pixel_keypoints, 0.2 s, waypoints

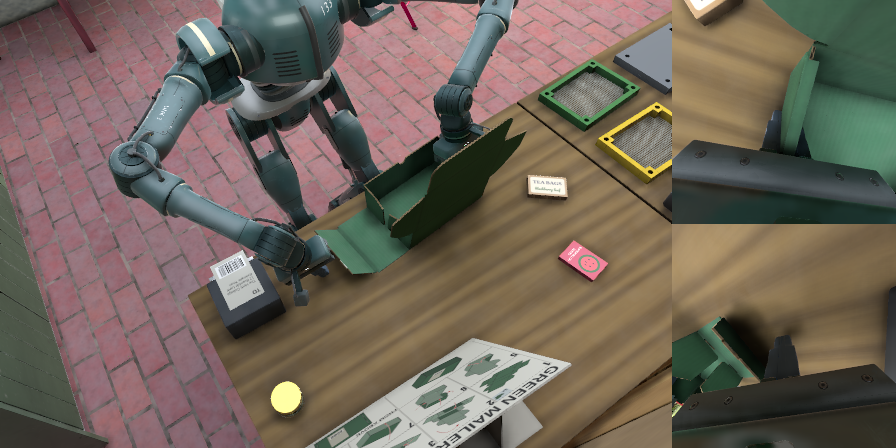R -29 100 1047, 38 29 88, -84 50 19, 0. L 300 -113 1152, 27 69 67, -79 55 -25, 9. Base. Camera 957, -9 -53 -84

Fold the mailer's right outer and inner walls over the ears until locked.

R466552512501555505492563511 L620375517621437517628431515 B500500500
